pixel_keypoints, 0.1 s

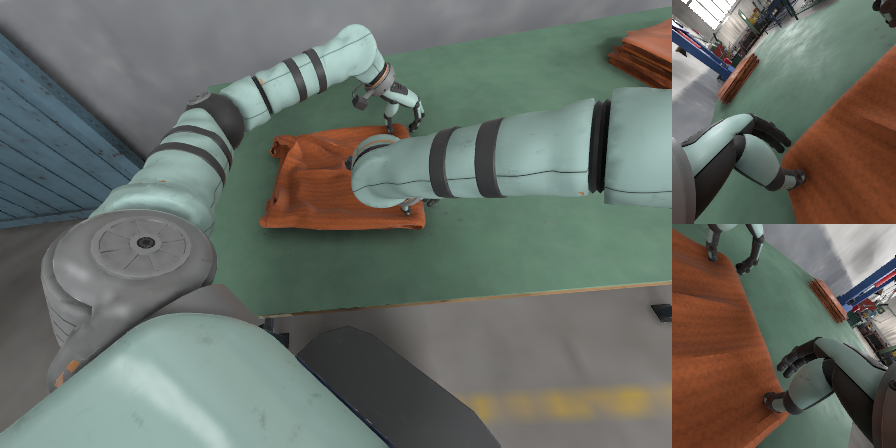R 159 -37 498, 14 49 86, 86 -49 14, 32, tips 13 17 104, 18 62 105, 4 62 105. L 157 -229 611, 13 50 86, -99 7 11, 36, tips 13 -15 104, 18 -63 105, 4 -64 106. Base. Head 38 50. Camera 467, -14 -49 -86

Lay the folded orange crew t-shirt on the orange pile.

R591411517568484513592462514t500500500i500500500m500500500 L569289514550363513577358512t500500500i500500500m500500500 B500500500
